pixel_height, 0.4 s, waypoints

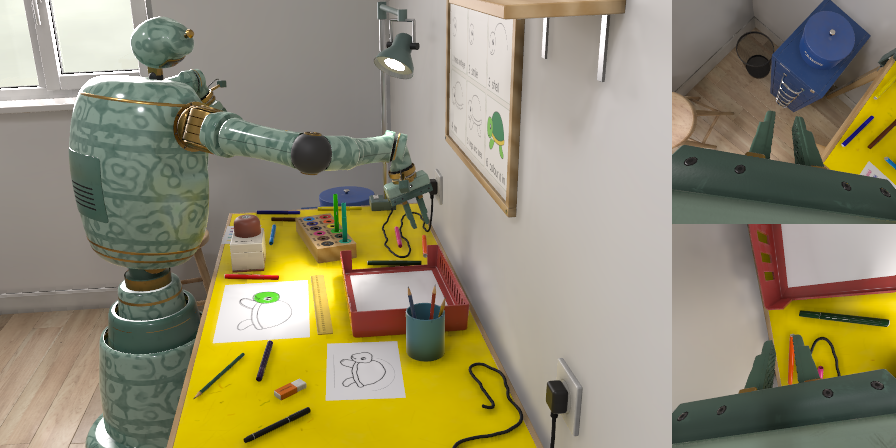R 187 650 1761, 30 95 2, -94 30 -16, 23. L -386 535 2410, 45 85 27, 52 0 -86, 23. Base. Camera 769, -2 35 94, 100 4 0

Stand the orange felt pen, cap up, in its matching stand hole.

R420232075551521521500 L228130234 B500500500
